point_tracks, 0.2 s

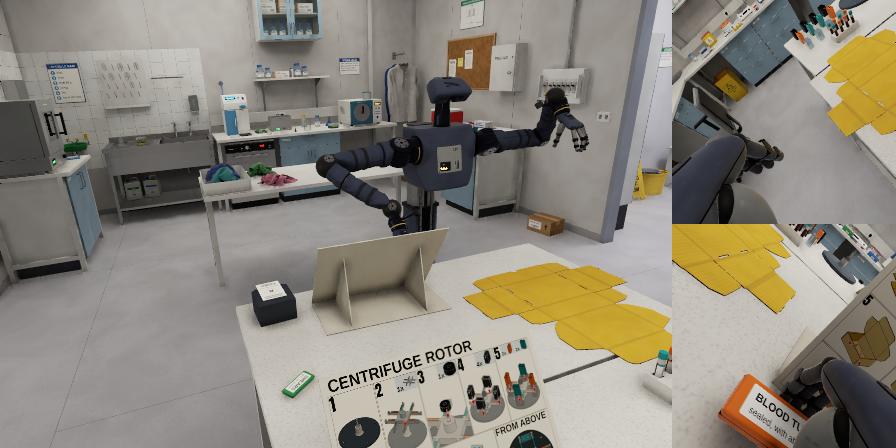R 278 153 1554, 5 95 31, 40 27 -87, 41, tips 15 19 124, 21 75 125, 4 75 125, -13 75 122, -28 74 109. L 951 -319 1716, 5 94 34, -35 -30 89, 96, tips 15 12 123, 21 -106 124, 4 -106 125, -13 -107 122, -28 -104 102. Base. Camera 726, -5 -94 -34
0: (409.6, 233.7, 1.516)
1: (404.9, 261.1, 1.581)
2: (414.0, 266.9, 1.527)
3: (0.015, 0.019, 0.124)
4: (0.021, 0.075, 0.125)
5: (0.004, 0.075, 0.125)
6: (-0.013, 0.075, 0.122)
7: (-0.028, 0.074, 0.109)
10: (569.7, 115.8, 1.676)
11: (554.1, 143.8, 1.768)
12: (577.6, 147.7, 1.665)
13: (0.015, 0.012, 0.123)
14: (0.021, -0.106, 0.124)
15: (0.004, -0.106, 0.125)
16: (-0.013, -0.107, 0.122)
17: (-0.028, -0.104, 0.102)
base: (0.000, 0.000, 0.000)

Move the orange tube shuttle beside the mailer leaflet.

0: (408.1, 235.5, 1.517)
1: (404.7, 263.4, 1.575)
2: (411.0, 267.9, 1.535)
3: (0.014, 0.040, 0.119)
4: (0.021, 0.065, 0.123)
5: (0.004, 0.070, 0.124)
6: (-0.012, 0.071, 0.121)
7: (-0.028, 0.072, 0.109)
10: (569.7, 115.8, 1.676)
11: (554.1, 143.9, 1.768)
12: (577.7, 147.7, 1.665)
